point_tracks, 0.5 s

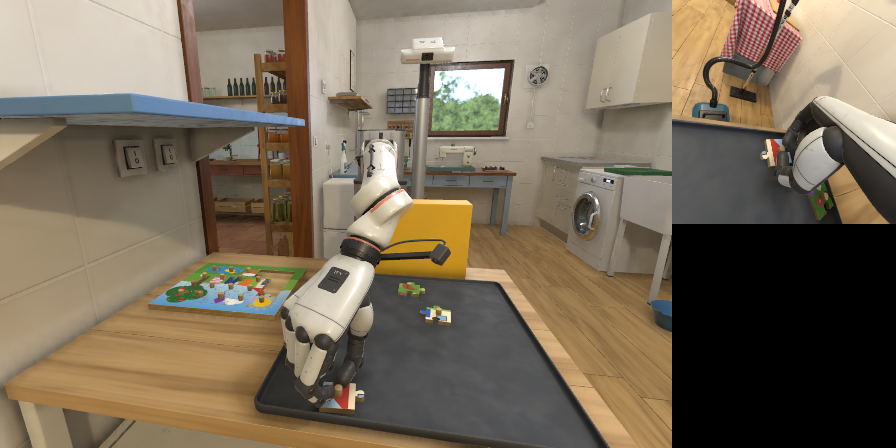R -3 244 482, -2 97 23, -64 16 -75, 3, tips 24 49 155, 25 84 157, 9 62 105, -14 57 94, -30 55 85. Base. Camera 377, -1 -97 -26
0: (335.1, 315.6, 0.455)
1: (338.1, 386.6, 0.490)
2: (328.0, 395.0, 0.473)
3: (0.024, 0.049, 0.155)
4: (0.025, 0.084, 0.157)
5: (0.009, 0.062, 0.105)
6: (-0.014, 0.057, 0.094)
7: (-0.030, 0.055, 0.085)
base: (0.000, 0.000, 0.000)

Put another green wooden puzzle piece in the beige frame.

0: (337.5, 318.5, 0.453)
1: (339.7, 390.2, 0.488)
2: (330.9, 397.6, 0.473)
3: (0.025, 0.054, 0.153)
4: (0.027, 0.077, 0.155)
5: (0.009, 0.062, 0.103)
6: (-0.014, 0.057, 0.091)
7: (-0.030, 0.055, 0.082)
